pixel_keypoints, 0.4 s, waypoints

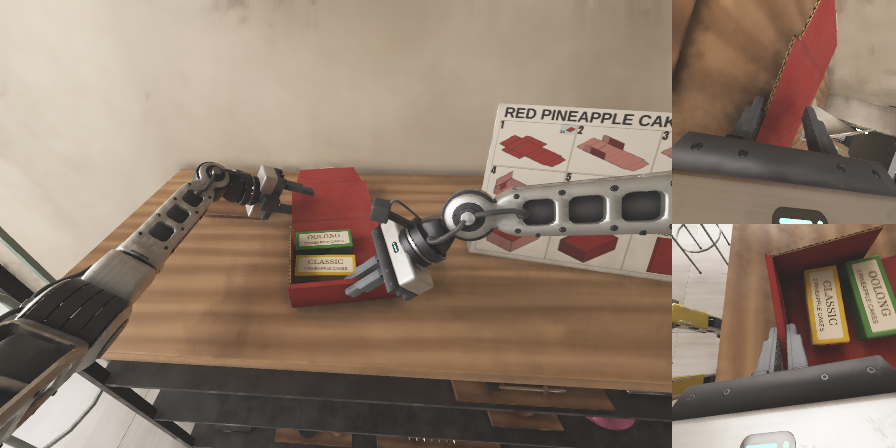R 29 102 436, -68 55 48, -11 -73 68, 9. L -80 -56 637, 78 12 61, 49 -72 -48, 50. Base. Head 0 39. Camera 1265, 0 -78 -63

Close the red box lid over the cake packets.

R571524539517593521515579510 L415445477472449455460469476 E500500
